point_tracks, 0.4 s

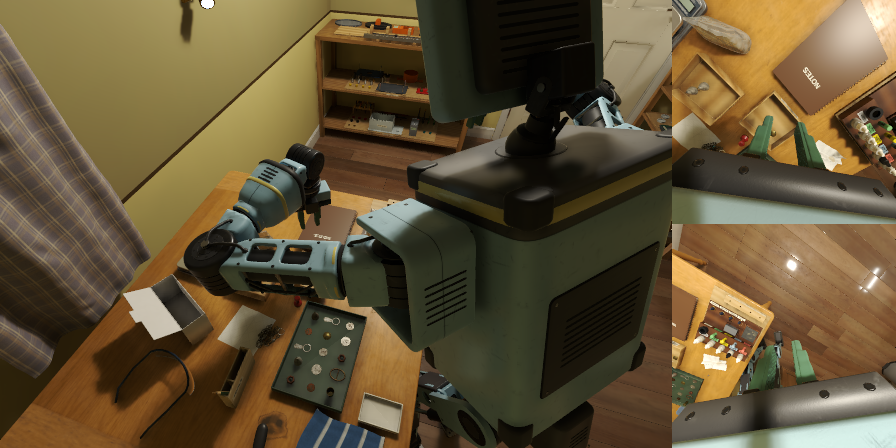R 400 -294 982, 1 69 73, 89 -33 31, 23. L -73 -5 949, 0 68 73, 94 -24 23, 31. Base. Camera 843, 0 -69 -72
0: (487.1, 79.6, 0.895)
1: (468.1, 122.8, 0.975)
2: (479.6, 119.2, 0.989)
10: (306.2, 188.9, 0.861)
11: (317.5, 219.2, 0.955)
12: (299.9, 223.5, 0.944)
base: (0.000, 0.000, 0.000)

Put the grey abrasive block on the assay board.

0: (487.1, 79.6, 0.895)
1: (468.1, 122.8, 0.976)
2: (479.5, 119.2, 0.989)
10: (300.3, 189.2, 0.857)
11: (311.8, 219.4, 0.951)
12: (294.7, 225.1, 0.936)
